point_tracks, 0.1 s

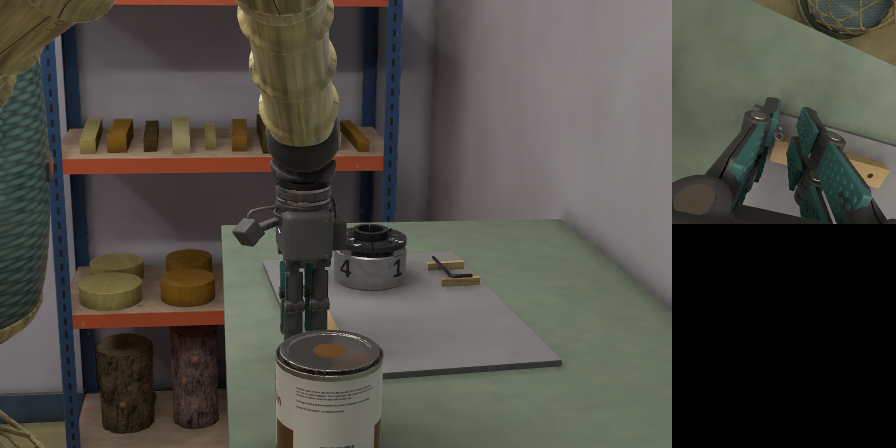R -39 119 1180, -1 96 29, -21 -28 94, 19. Base. Camera 517, 2 -96 -29
0: (302.5, 226.4, 1.146)
1: (305.6, 327.8, 1.162)
2: (300.0, 315.7, 1.199)
base: (0.000, 0.000, 0.000)

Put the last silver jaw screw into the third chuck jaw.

0: (302.0, 233.6, 1.148)
1: (305.2, 334.7, 1.165)
2: (299.6, 322.3, 1.201)
